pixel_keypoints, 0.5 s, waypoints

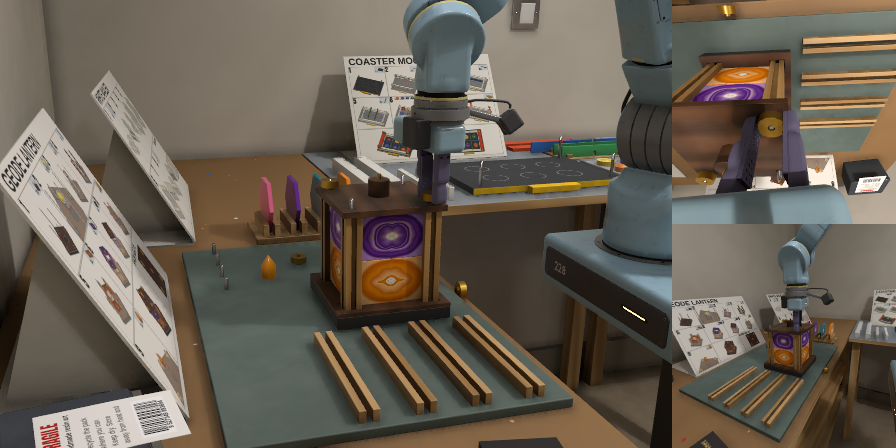R 125 -39 912, 0 96 29, 43 26 -87, 22. Base. Camera 406, 0 -96 -29

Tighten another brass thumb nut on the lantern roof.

R592306501597447496580455507 B500500500
